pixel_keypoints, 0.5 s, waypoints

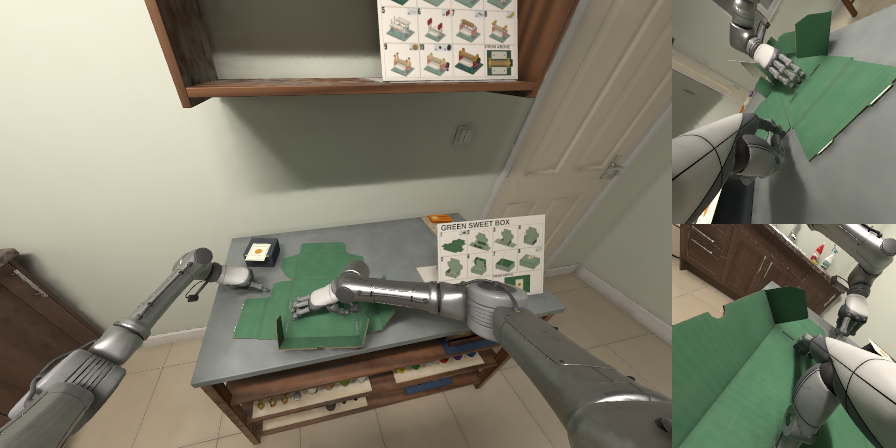R -50 328 780, 0 80 60, -100 2 -3, 104, tips 6 -40 114, 24 143 112, 6 143 112, -12 144 108. L -327 247 853, 9 56 82, -99 14 2, 0, tips 27 -85 102, 31 -119 131, 6 -43 74, -11 -41 64. Base. Camera 717, 0 -81 -59

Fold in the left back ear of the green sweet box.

R484612515502642511468644511t500506505i500500500m497491507r500500500 L401584506414599509418598509t500500500i500500500m501500498r500500500 B500500500
